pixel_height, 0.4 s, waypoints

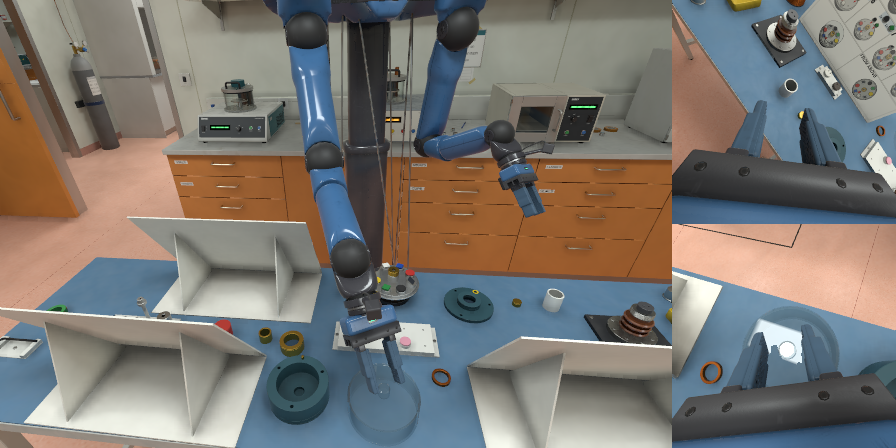R 70 555 383, 25 74 -63, -93 0 -37, 40. L 495 443 780, 28 70 -65, -77 -24 -60, 40. Base. Camera 647, -2 51 86, 100 3 0

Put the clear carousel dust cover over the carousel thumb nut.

R383387069501500500500 L533209204 B500500500
